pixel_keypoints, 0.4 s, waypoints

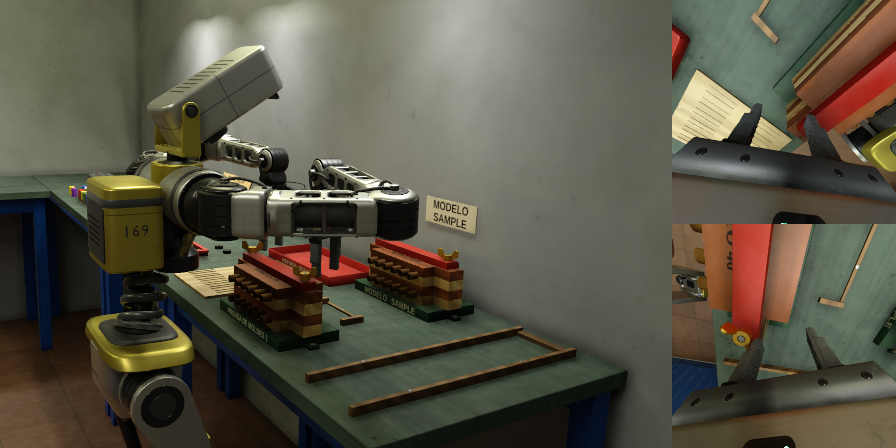R -23 95 1466, -3 98 20, 54 -15 83, 60. L -163 48 1688, -4 98 20, -48 15 -87, 60. Base. Camera 1400, 3 -98 -19

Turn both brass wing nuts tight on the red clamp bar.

R479486481467574477486561485 L425459483415535480433526486 B500500500
